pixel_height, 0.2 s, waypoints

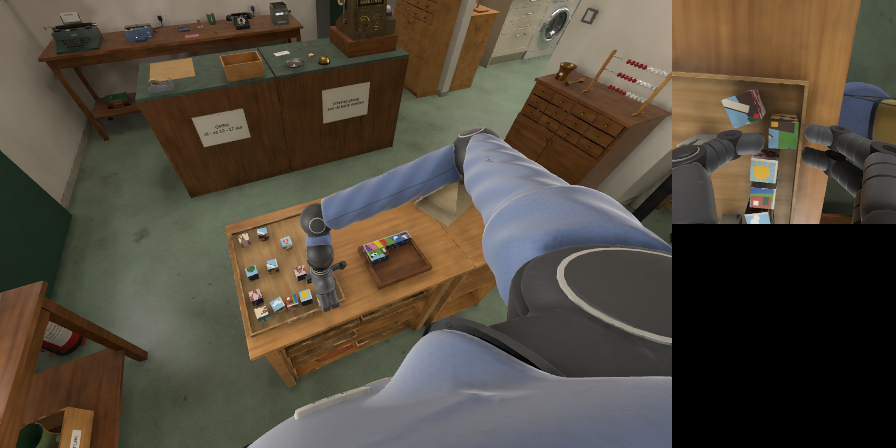R -47 900 427, 0 100 0, 38 0 -92, 44, tips 0 -34 158, 15 33 160, -15 32 160. Base. Head -28 50. Camera 959, 0 77 64, 100 0 0

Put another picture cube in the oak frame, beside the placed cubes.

R322295047500500500501t500500500i500500501m500500501 B500500500 E504500
